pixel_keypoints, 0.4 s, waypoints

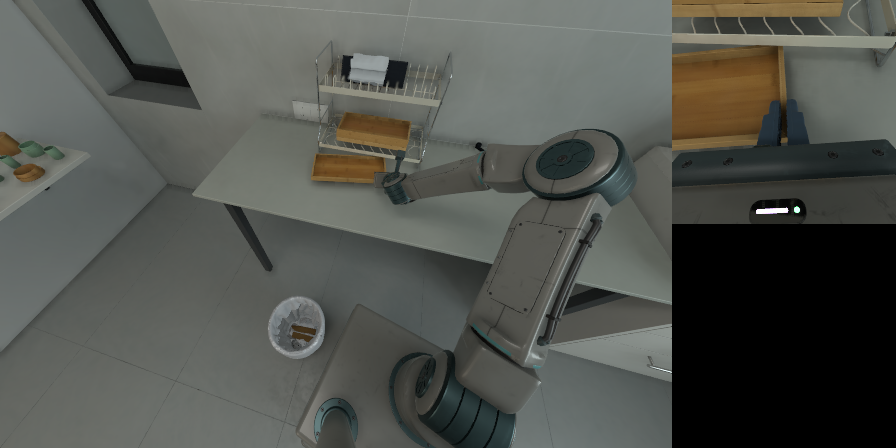R 187 -181 837, 4 -37 93, 100 6 -2, 6. Base. Head 29 55. Camera 1413, 0 -58 -82

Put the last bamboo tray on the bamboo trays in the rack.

R558431394553421408557423406 E499500
